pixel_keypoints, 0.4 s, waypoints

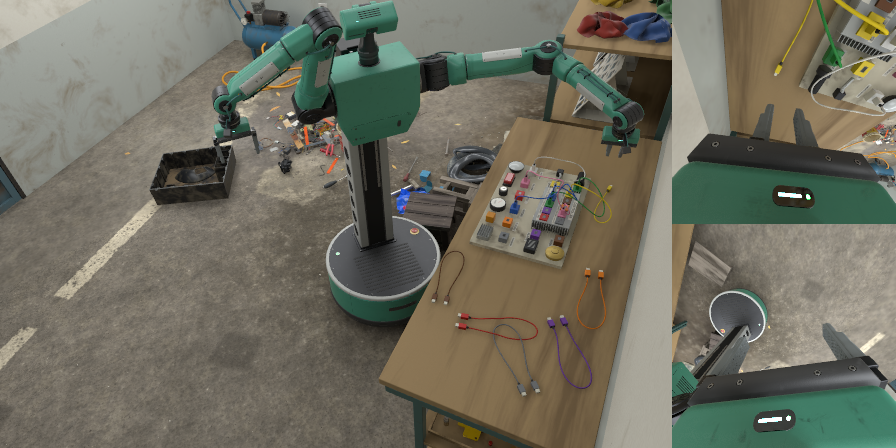R -324 -235 1846, 12 72 68, -95 27 -12, 110. L 996 -254 1964, 22 48 85, -93 -17 33, 30. Base. Camera 1471, -12 -72 -68

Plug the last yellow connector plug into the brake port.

R395350500422387500385402500 L775407542768419542782424539 B500500500
